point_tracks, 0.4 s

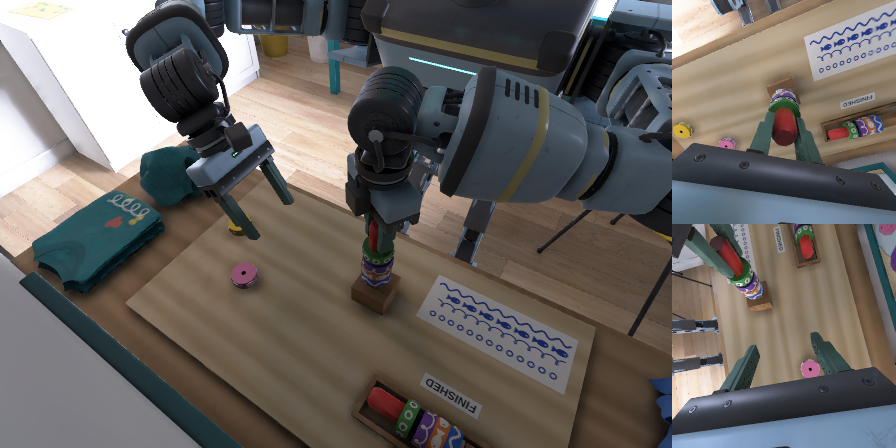R -102 -15 572, 45 76 47, -55 65 -53, 72. L 63 17 555, 4 65 76, 41 68 -61, 27. Base. Camera 1416, -4 -65 -75
0: (221.2, 145.2, 0.516)
1: (286.6, 194.5, 0.597)
2: (247.8, 233.0, 0.548)
10: (381.7, 173.2, 0.464)
11: (385.6, 246.1, 0.540)
12: (370.2, 223.7, 0.569)
base: (0.000, 0.000, 0.000)

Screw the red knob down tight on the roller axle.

0: (221.2, 144.8, 0.516)
1: (286.6, 194.1, 0.596)
2: (247.8, 232.7, 0.548)
10: (381.4, 173.8, 0.463)
11: (377.6, 240.1, 0.548)
12: (377.6, 229.3, 0.561)
